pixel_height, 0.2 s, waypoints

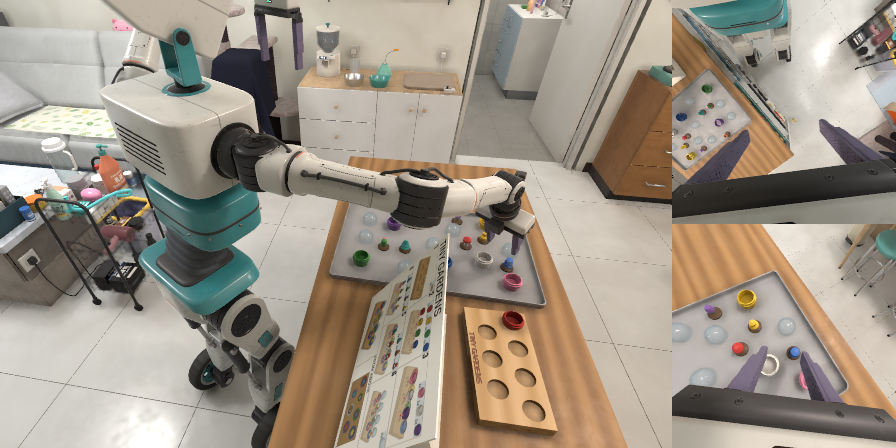R 454 686 759, 33 90 29, 66 0 -75, 61. L -159 313 1139, 0 100 0, -77 0 64, 128. Base. Camera 781, 0 63 78, 100 0 0

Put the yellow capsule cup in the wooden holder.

R499230095502510497500 L281059468500500500500 B500500500
